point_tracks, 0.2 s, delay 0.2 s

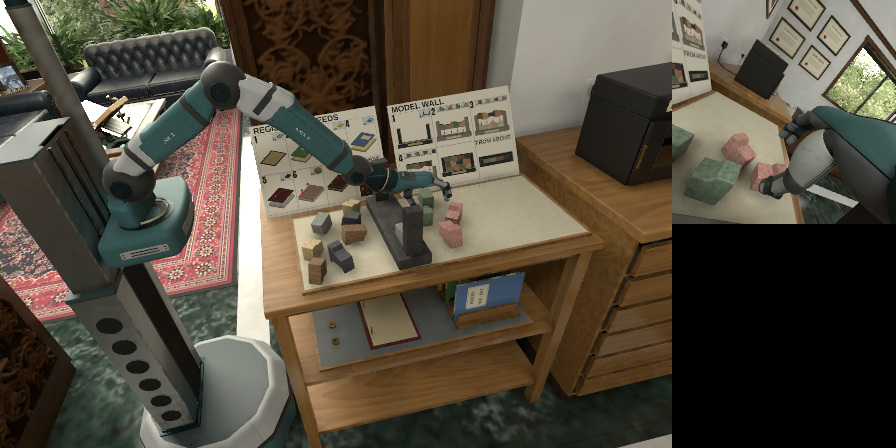R 256 -62 1064, 54 59 60, 84 -37 -39, 67, tips 15 6 124, 24 88 126, 6 88 126. Base. Camera 733, -11 -80 -59
0: (411.0, 170.1, 0.992)
1: (414.9, 206.2, 1.081)
2: (445.0, 193.6, 1.047)
3: (0.015, 0.006, 0.124)
4: (0.024, 0.088, 0.126)
5: (0.006, 0.088, 0.126)
base: (0.000, 0.000, 0.000)

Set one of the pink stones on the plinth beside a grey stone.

0: (445.2, 168.1, 1.000)
1: (434.4, 192.6, 1.116)
2: (466.6, 194.0, 1.079)
